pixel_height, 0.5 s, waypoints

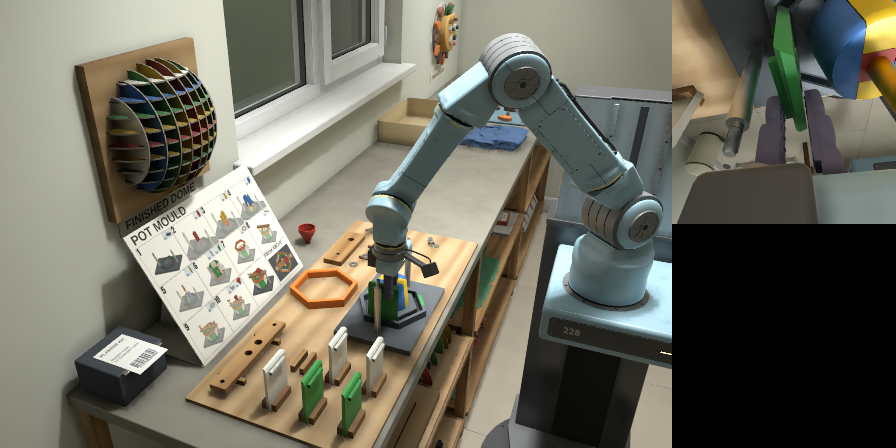R 95 672 1008, 0 100 0, 43 0 90, 16. Base. Camera 784, -1 45 89, 100 2 0

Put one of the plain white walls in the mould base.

R387266178500490500505 B500500500
